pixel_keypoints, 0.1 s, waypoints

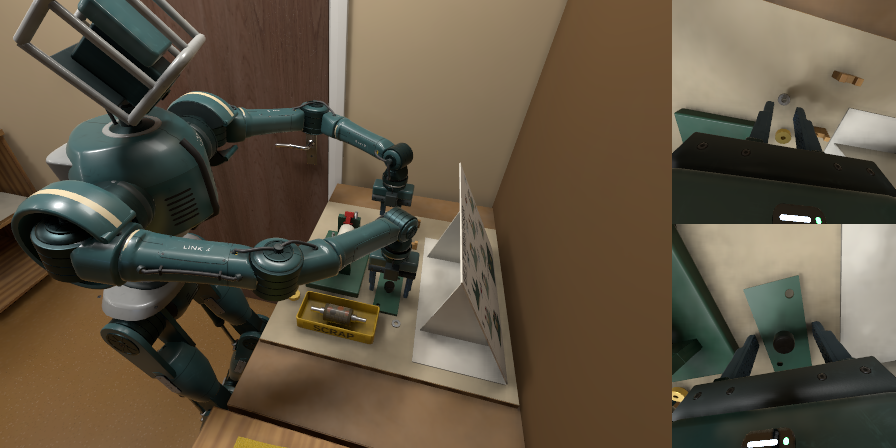R 134 163 890, -2 78 63, 96 18 -19, 75. L 159 -14 1053, -2 78 63, 96 18 -19, 29. Base. Camera 715, 2 -78 -63

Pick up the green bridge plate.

R557545505533591503570603503 L557441500560494500544489500 B499500500
